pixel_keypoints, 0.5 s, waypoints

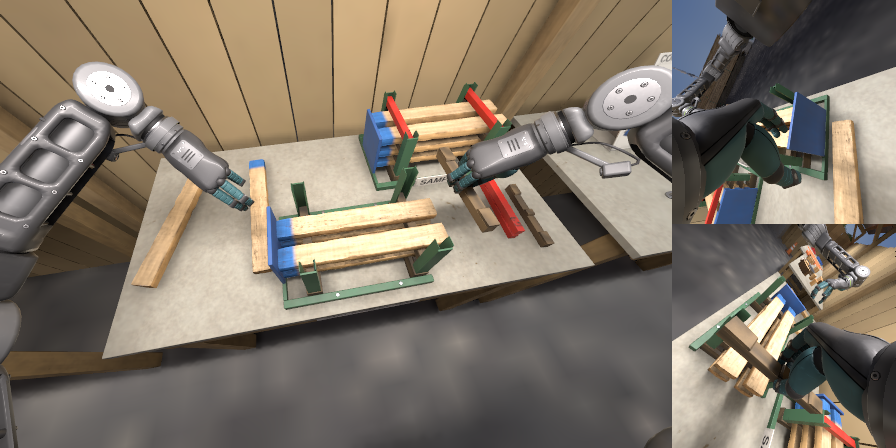R 272 -83 473, -4 25 97, -99 15 -8, 17, tips 15 30 124, 23 61 126, 6 62 125, -10 43 56. L -220 -66 482, 22 26 94, -75 -57 33, 65, tips 15 -7 124, 24 -87 125, 6 -87 125, -10 -41 66. Base. Head -10 60. Camera 607, 0 -50 -87

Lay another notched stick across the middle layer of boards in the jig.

R629404486599449487589452489t502518495i499490497m499493497r500500500 L311431665342451623372469649t500500500i500500500m500500500r500500499 B500500500
